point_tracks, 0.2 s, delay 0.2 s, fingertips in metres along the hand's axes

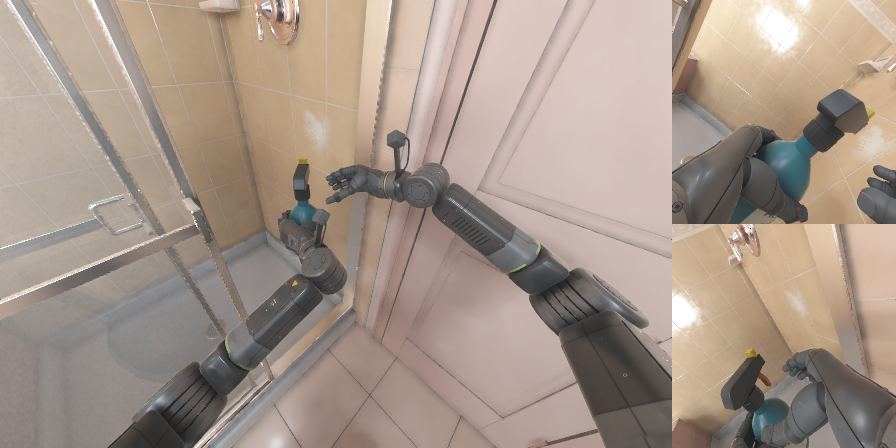R -12 -87 552, -91 33 27, 0 -63 78, 82, tips 15 -2 124, 21 95 125, 4 95 125, -13 96 122, -28 97 106. L -84 -20 613, 20 -42 89, 98 15 -14, 75, tips 15 5 124, 21 -84 125, 4 -85 126, -13 -88 122, -28 -87 109. Base. Head -9 29. Camera 487, 2 -78 -63
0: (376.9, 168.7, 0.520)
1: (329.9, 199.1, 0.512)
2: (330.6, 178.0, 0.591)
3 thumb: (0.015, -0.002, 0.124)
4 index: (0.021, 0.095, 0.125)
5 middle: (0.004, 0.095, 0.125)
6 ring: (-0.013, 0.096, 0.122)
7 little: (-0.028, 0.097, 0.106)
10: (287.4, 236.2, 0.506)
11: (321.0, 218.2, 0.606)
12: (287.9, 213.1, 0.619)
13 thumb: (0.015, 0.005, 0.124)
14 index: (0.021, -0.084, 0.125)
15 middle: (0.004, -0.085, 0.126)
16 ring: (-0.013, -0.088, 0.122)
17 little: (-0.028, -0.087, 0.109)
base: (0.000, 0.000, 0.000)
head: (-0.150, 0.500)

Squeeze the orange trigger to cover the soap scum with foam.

0: (370.8, 173.3, 0.536)
1: (324.5, 201.5, 0.524)
2: (326.0, 182.0, 0.605)
3 thumb: (0.015, -0.001, 0.124)
10: (287.2, 236.1, 0.505)
11: (318.3, 217.8, 0.605)
12: (290.3, 213.5, 0.617)
13 thumb: (0.014, -0.033, 0.125)
14 index: (0.020, -0.061, 0.122)
15 middle: (0.005, -0.071, 0.123)
16 ring: (-0.013, -0.084, 0.122)
17 little: (-0.025, -0.081, 0.110)
head: (-0.151, 0.500)
